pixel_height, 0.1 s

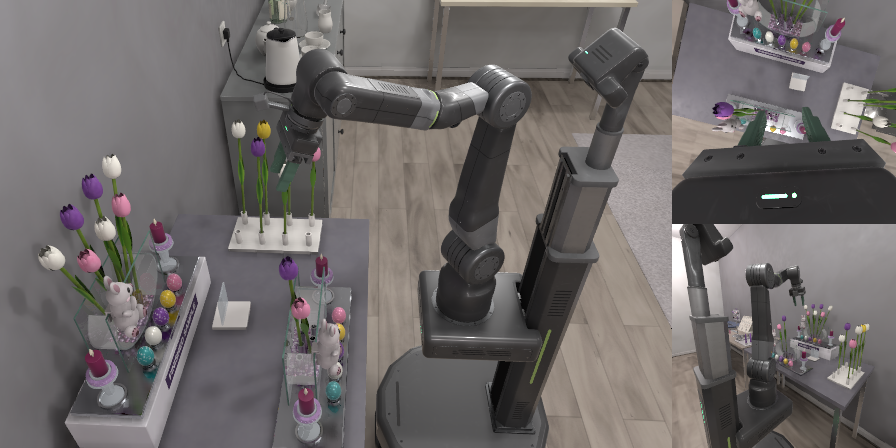R -121 632 905, -40 91 -6, -27 -6 96, 51. Base. Camera 1123, -1 64 77, 100 1 0

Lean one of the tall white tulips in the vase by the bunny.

R271154500499498502502 B500500500
